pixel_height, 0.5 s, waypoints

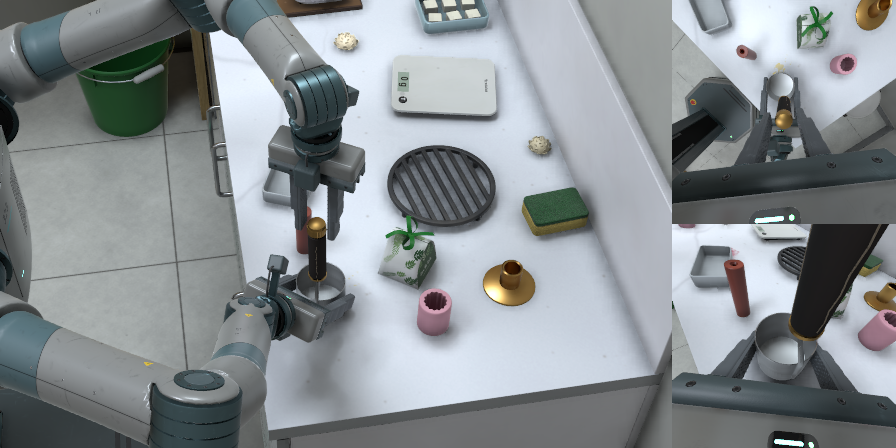R -11 1470 1126, 42 58 70, 86 0 -52, 79. L -20 1261 1090, 0 100 0, 93 0 -38, 41. Camera 1495, 0 76 65, 100 -1 0

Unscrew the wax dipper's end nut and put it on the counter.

R323290025501501499490 L316224233500640500500
